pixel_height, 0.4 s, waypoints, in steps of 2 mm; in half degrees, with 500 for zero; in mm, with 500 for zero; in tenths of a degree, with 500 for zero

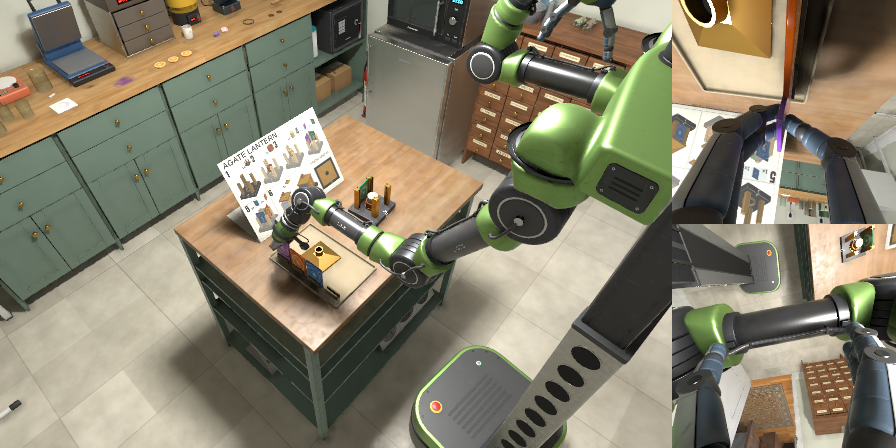R 511 473 948, 0 100 0, -66 0 76, 126, tips 0 -75 146, 12 74 147, -12 74 147. L -198 1068 895, -23 91 35, -70 10 -71, 0, tips 0 7 144, 12 -9 147, -12 -9 146. Base. Camera 2025, -2 74 67, 100 3 0

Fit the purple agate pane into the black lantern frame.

R575042776500500500500 L287222514501499500501t500473483i500523487m500523488 B500500500
